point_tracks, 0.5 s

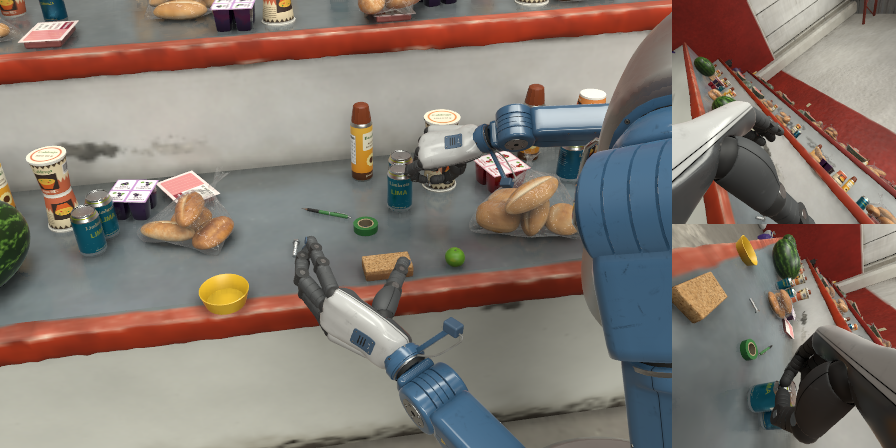R 220 -106 1647, -16 38 91, -99 -11 -13, 0, tips 24 51 155, 26 77 157, 9 64 90, -14 60 80, -31 59 73. L 35 56 1152, 2 -66 75, 97 18 13, 136, tips 21 15 175, 30 -148 177, 6 -149 178, -18 -150 173, -40 -147 146. Camera 963, -4 -83 -55
0: (440.2, 156.2, 1.538)
1: (429.2, 180.1, 1.648)
2: (421.2, 179.1, 1.646)
3: (0.024, 0.051, 0.155)
4: (0.026, 0.077, 0.157)
5: (0.009, 0.064, 0.090)
6: (-0.014, 0.060, 0.080)
7: (-0.031, 0.059, 0.073)
10: (355.6, 309.6, 1.062)
11: (399.8, 264.1, 1.162)
12: (310.7, 248.0, 1.141)
13: (0.021, 0.015, 0.175)
14: (0.030, -0.148, 0.177)
15: (0.006, -0.149, 0.178)
16: (-0.018, -0.150, 0.173)
17: (-0.040, -0.147, 0.146)

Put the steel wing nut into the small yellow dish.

0: (396.5, 175.3, 1.482)
1: (386.9, 198.9, 1.592)
2: (378.5, 197.8, 1.589)
3: (0.025, 0.058, 0.152)
4: (0.027, 0.070, 0.154)
7: (-0.030, 0.059, 0.073)
10: (355.6, 309.7, 1.062)
11: (399.9, 264.3, 1.162)
12: (310.8, 248.0, 1.142)
